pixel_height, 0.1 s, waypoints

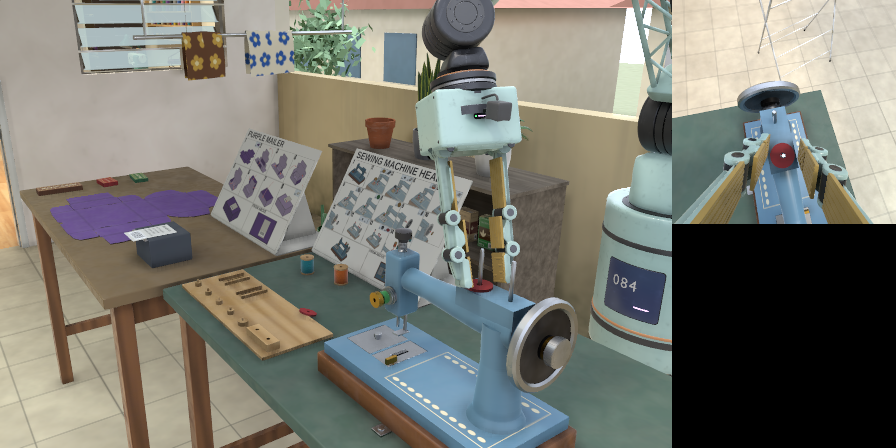R 199 332 790, 9 94 -34, -97 1 -25, 46. Base. Camera 610, 0 32 95, 100 1 0

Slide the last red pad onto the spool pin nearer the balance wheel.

R483241314501500501500 B500500500
